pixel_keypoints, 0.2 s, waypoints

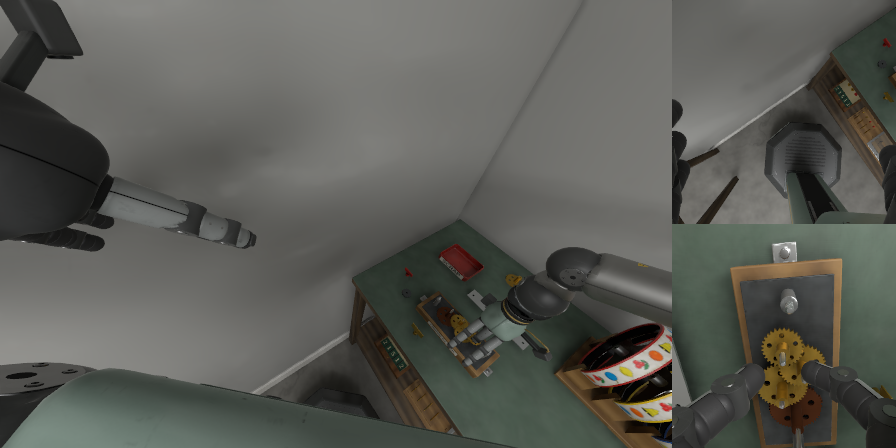R 396 294 605, 0 67 74, -86 37 -34, 24, tips 0 -22 145, 23 103 129, 0 19 146, -23 103 129. L -163 3 212, 6 30 95, 99 11 -10, 126, tips 0 76 145, 23 -74 147, 0 -74 147, -23 -74 147. Base. Camera 752, 0 -67 -74

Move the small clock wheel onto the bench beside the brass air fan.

R666641525648656524635671520t500501500i500500500m500500500r500500500 L126386504401517502260491502 B500500500
